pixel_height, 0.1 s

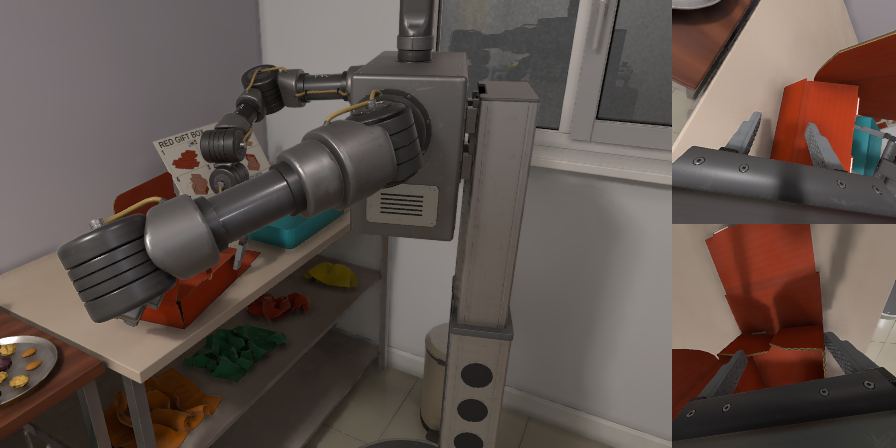R -303 588 1153, -26 97 3, 92 25 -31, 108. L -406 573 905, -31 71 63, 27 -57 77, 62. Base. Camera 649, 0 40 92, 100 1 0

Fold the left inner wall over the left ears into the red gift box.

R213259047499500498498 L144297072502495506501 B500500500
